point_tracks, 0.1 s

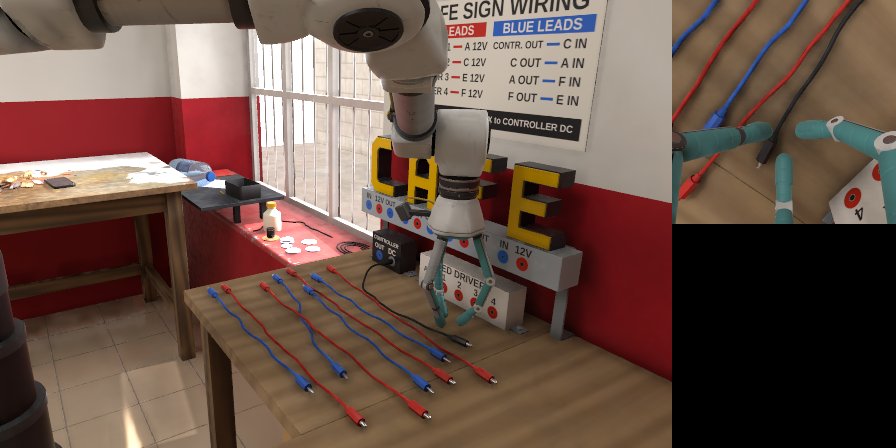R 183 150 840, 0 95 30, 75 -20 63, 24, tips 0 -18 200, 16 9 200, -16 9 199. Base. Camera 433, 0 -95 -30
0: (453.1, 246.0, 0.804)
1: (439.4, 319.8, 0.826)
2: (455.9, 311.4, 0.854)
3: (0.000, -0.018, 0.200)
4: (0.016, 0.009, 0.200)
5: (-0.016, 0.009, 0.199)
base: (0.000, 0.000, 0.000)

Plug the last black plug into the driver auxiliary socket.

0: (453.6, 248.4, 0.803)
1: (440.0, 322.2, 0.826)
2: (456.2, 313.7, 0.853)
